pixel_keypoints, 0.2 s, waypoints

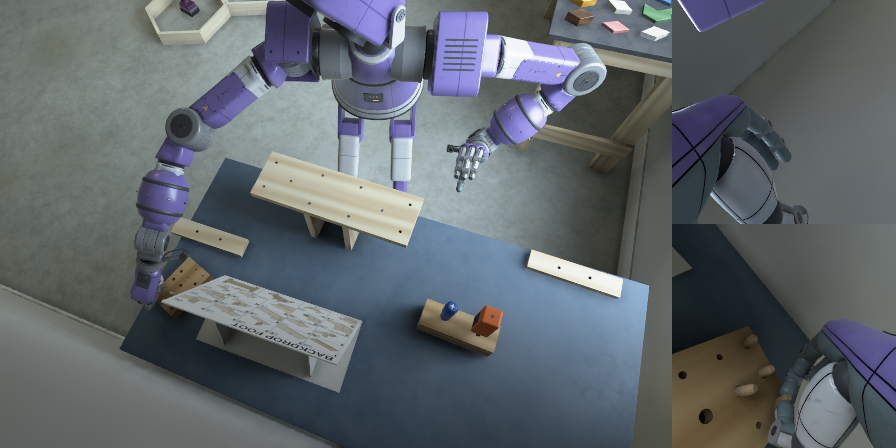R -508 202 1228, -17 34 93, -29 88 -37, 0, tips 17 36 106, 19 54 108, 6 44 65, -10 41 58. L 307 -108 1079, -35 87 -34, 23 44 87, 45, tips 15 -17 124, 21 -76 125, 4 -77 125, -13 -76 122. Base. Camera 1194, -8 -41 -91

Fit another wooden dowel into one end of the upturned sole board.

R311592499323598501318612498t501506498i501495497m500501498r500501498 L634376500622445503622423497t500500500r500500500
